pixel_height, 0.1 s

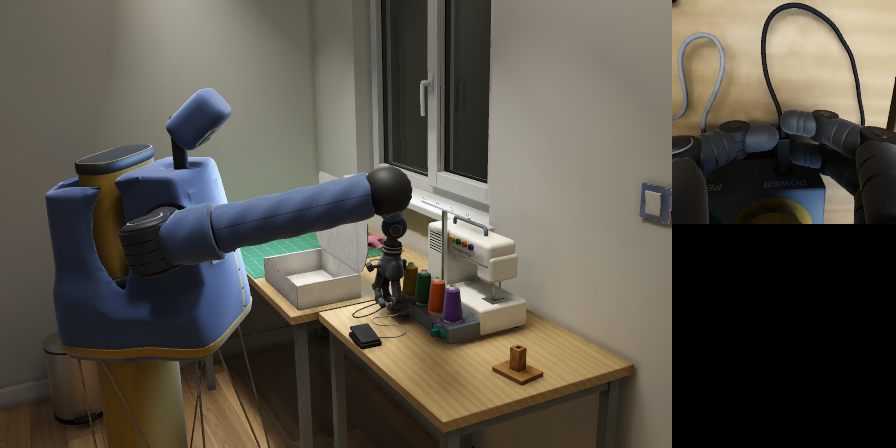R 128 832 1990, -9 99 4, -35 -7 94, 4, tips 0 -17 158, 15 6 160, -15 15 160. Camera 858, -1 27 96, 100 4 0

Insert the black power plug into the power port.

R388306027500500500496t500515490i500488493m500486493
